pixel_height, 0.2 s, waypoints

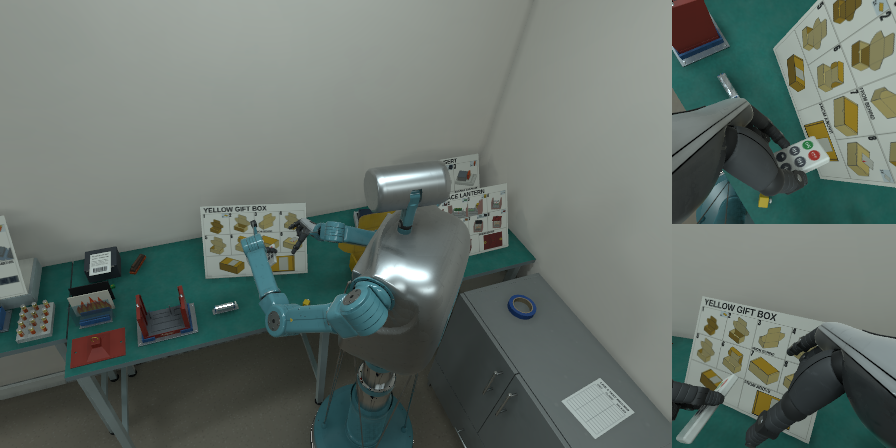R -87 1205 1219, -62 78 -3, -17 -9 98, 72, tips 15 -12 123, 15 106 124, 6 44 74. L -168 1242 1165, 56 55 62, 68 -74 5, 22, tips 16 -20 125, 15 -70 125, 6 -44 63. Base. Camera 1472, 4 68 74, 100 -6 0

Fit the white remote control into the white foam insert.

R284243271499499506501t500500500i500500500m500500500 L268254230500500500485t501490499i501509499m500500500 B500500500
